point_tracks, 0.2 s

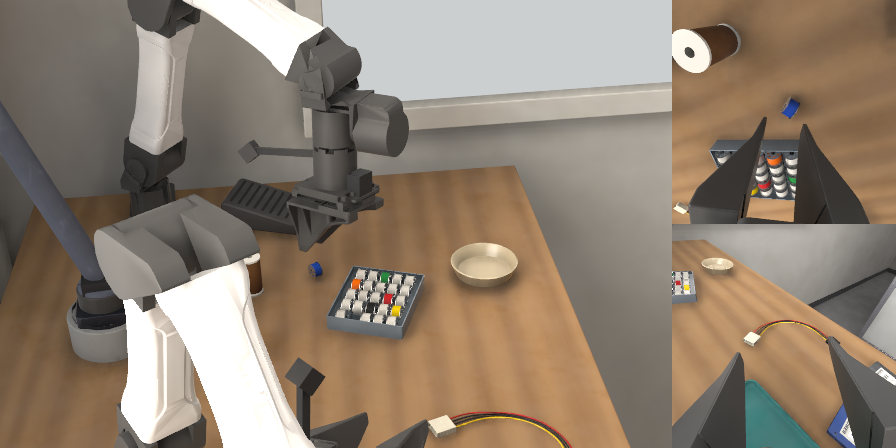R 51 195 1085, 68 -20 71, 72 -3 -70, 75. L -34 21 1512, 2 92 38, 60 -32 74, 31. Camera 859, -5 -85 -52
0: (300.8, 468.2, 1.000)
1: (352.1, 419.9, 1.118)
2: (425.6, 429.4, 1.052)
10: (307.3, 153.9, 1.466)
11: (321.3, 232.2, 1.531)
12: (298.2, 244.4, 1.493)

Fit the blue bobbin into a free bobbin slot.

0: (300.7, 468.3, 1.000)
1: (352.1, 420.0, 1.118)
2: (425.6, 429.5, 1.051)
10: (300.8, 154.1, 1.470)
11: (322.3, 232.6, 1.529)
12: (295.5, 244.6, 1.497)
